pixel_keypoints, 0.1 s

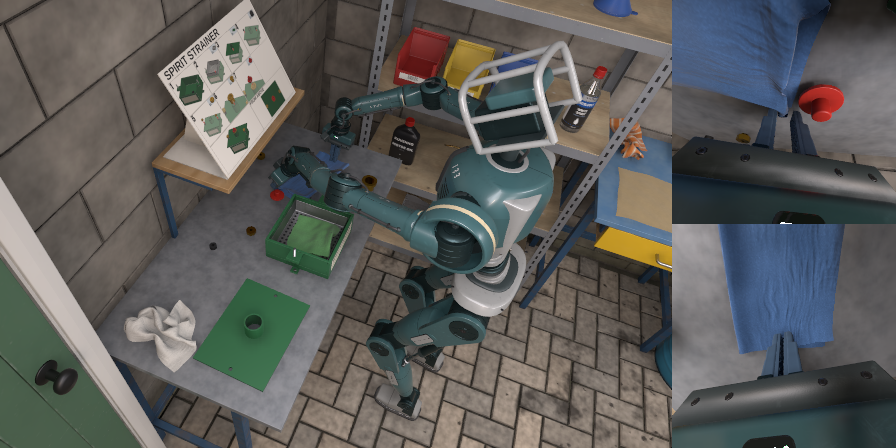R -8 -242 1789, -17 69 70, -89 -41 19, 3. L -202 -140 1669, -44 31 84, -63 56 -53, 20. Base. Camera 1228, 9 -64 -76

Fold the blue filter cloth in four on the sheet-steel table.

R503361501501404501493398502 L453416500435443499445432502
